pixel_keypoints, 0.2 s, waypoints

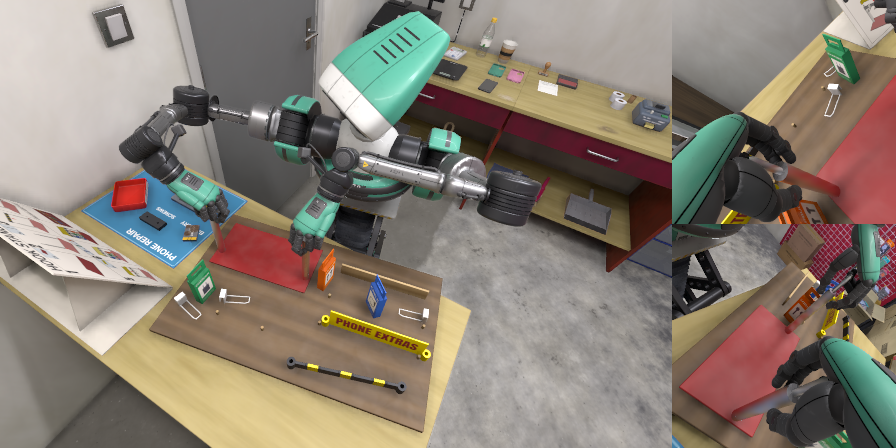R -308 -23 839, -8 64 76, 97 22 -8, 21, tips 14 29 124, 24 65 126, 6 65 126, -10 40 66, -21 39 59. L -69 44 796, -8 65 76, 61 -57 55, 22, tips 14 -28 125, 24 -65 126, 6 -65 125, -10 -41 66, -21 -39 59. Base. Camera 808, 8 -65 -75

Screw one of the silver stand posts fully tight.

R366431499366488489387482508t500500500i500500500m500500500r500500500l500500500 L470474500472514506468539494t500500500i500501500m500500500r500500500l500500500 B500500500
